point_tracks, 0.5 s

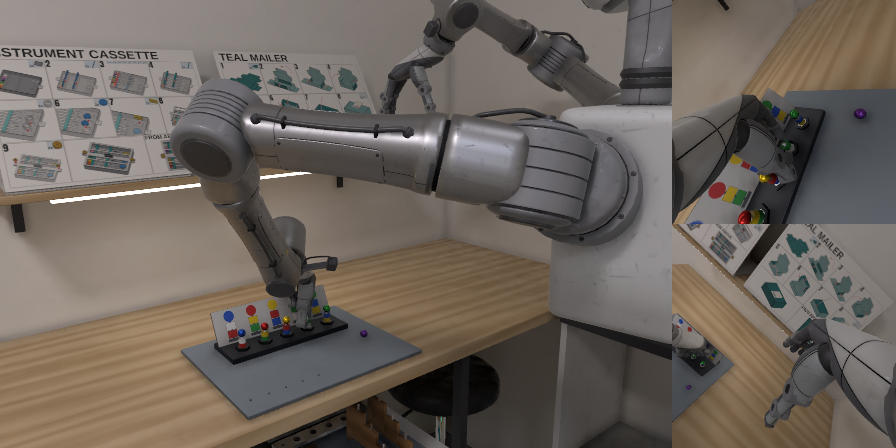R 151 -229 1161, 3 97 23, -73 -14 67, 104, tips 9 -10 133, 25 112 135, 7 113 135, -11 113 131. L -63 204 1150, 2 97 24, -8 24 -97, 12, tips 17 -31 122, 18 -72 123, 7 -48 77, -11 -44 69. Base. Camera 497, -2 -97 -23
0: (406.6, 56.0, 1.134)
1: (431.1, 115.2, 1.120)
2: (383.4, 114.9, 1.203)
3: (0.009, -0.010, 0.133)
4: (0.025, 0.112, 0.135)
5: (0.007, 0.113, 0.135)
6: (-0.011, 0.113, 0.131)
10: (302.6, 265.9, 1.121)
11: (303.7, 323.6, 1.134)
12: (305.8, 317.3, 1.165)
13: (0.017, -0.031, 0.122)
14: (0.018, -0.072, 0.123)
15: (0.007, -0.048, 0.077)
16: (-0.011, -0.044, 0.069)
base: (0.000, 0.000, 0.000)

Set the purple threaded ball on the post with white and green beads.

0: (406.6, 55.9, 1.134)
1: (431.1, 115.2, 1.120)
2: (383.4, 114.9, 1.203)
10: (312.4, 255.6, 1.111)
11: (315.5, 313.7, 1.126)
12: (312.3, 307.8, 1.156)
15: (0.007, -0.047, 0.079)
16: (-0.011, -0.044, 0.071)
